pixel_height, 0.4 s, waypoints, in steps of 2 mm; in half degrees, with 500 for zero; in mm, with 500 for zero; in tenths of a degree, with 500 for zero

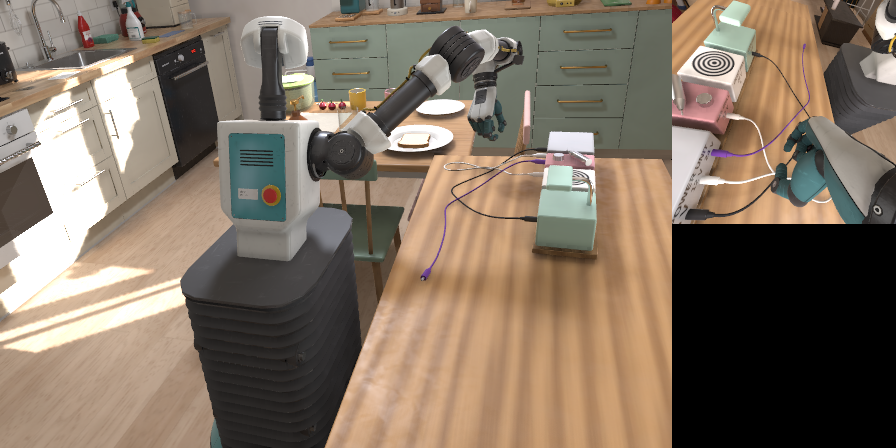R 395 565 1470, 38 92 -1, -59 24 -77, 10, tips 18 29 107, 18 64 108, 6 44 74, -10 40 66, -21 40 59. Base. Camera 1468, -5 47 88, 100 10 0

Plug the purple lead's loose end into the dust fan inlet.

R491134454500501500501t499499500i500500500m500500500r500500500l500500500 B500500500
